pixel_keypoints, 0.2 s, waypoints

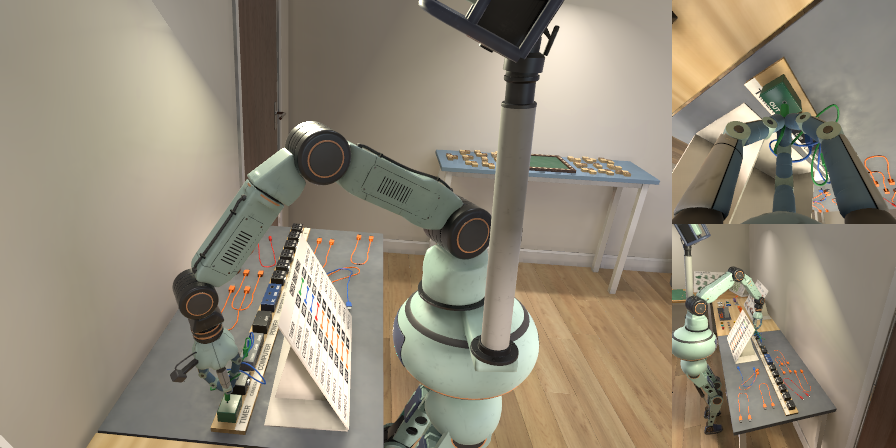R -232 343 1063, 12 85 51, -40 -43 81, 2, tips 0 -8 146, 8 5 147, -8 5 146. Base. Camera 843, 4 -91 -41

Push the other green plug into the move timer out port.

R377682502392746505391738500t500506497i498498499m504496498
